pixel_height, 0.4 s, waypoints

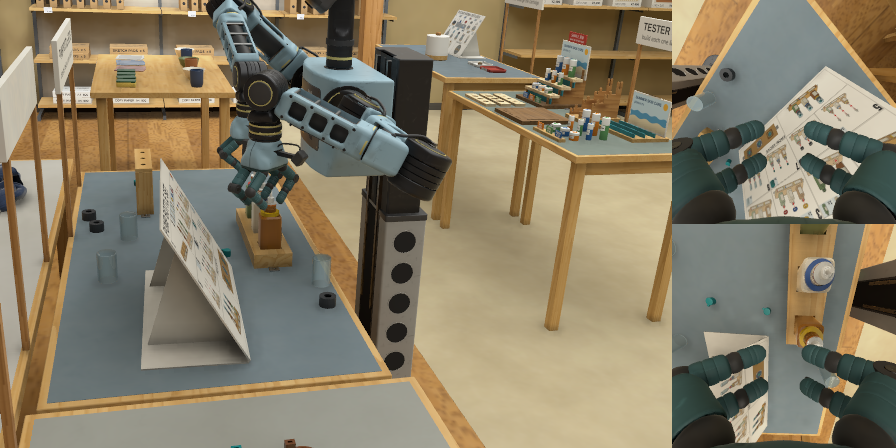R -176 517 1671, -1 100 0, 96 1 28, 30, tips 19 -23 109, 19 23 109, -19 23 109, -19 -23 109. L -111 479 1331, 0 100 0, -56 0 -83, 33, tips 19 25 109, 19 -25 109, -19 -24 109, -19 25 109. Base. Camera 728, 2 35 94, 100 -5 0

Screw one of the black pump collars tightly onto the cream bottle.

R182181166501446507499i500500500m500500500r500500500 L263207249500500500501t500500500i500500500m500500500r500500500 B500500500
